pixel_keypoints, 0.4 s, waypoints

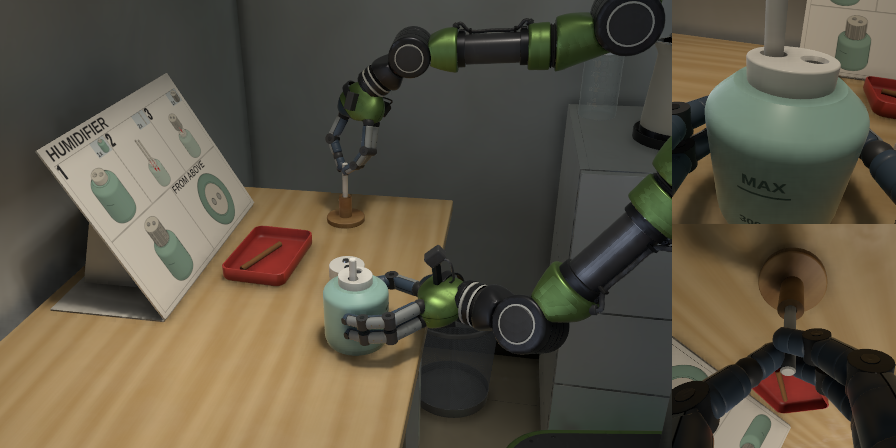R 18 -108 1293, -24 94 22, 81 33 -49, 0, tips 0 -8 144, 12 2 144, -12 10 147. L 29 113 971, -99 9 14, 9 -45 89, 82, tips 0 50 145, 12 -49 146, -12 -49 146. Base. Camera 589, -4 -89 -44

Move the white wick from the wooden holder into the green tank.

R524274480502370482513375480t500507497i500499499m500489496 L607611500522595493517647507t500473498i500521498m500521498 B500500500
